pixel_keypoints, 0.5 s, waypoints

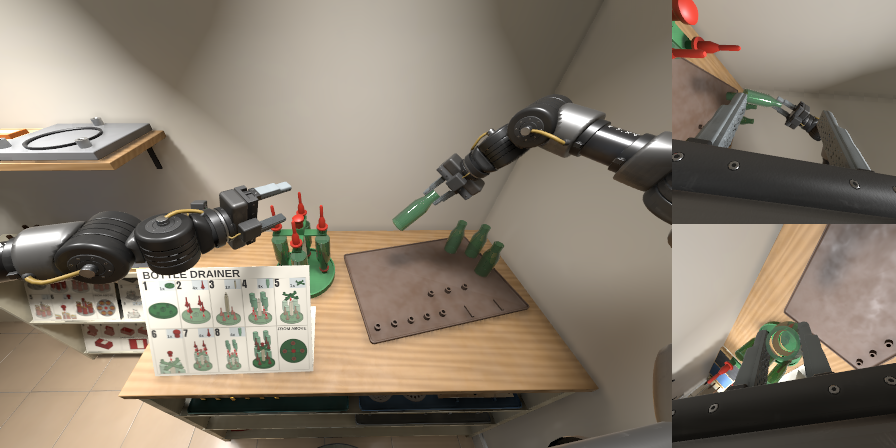R 285 -83 677, -41 42 81, 67 74 -5, 30. L -116 -43 492, 66 -35 66, 27 -71 -65, 76. Base. Head -9 40. Camera 711, 0 -76 -65

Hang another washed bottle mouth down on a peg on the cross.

R617435393566455367569466372 L427539621466467570470510577 B500500500
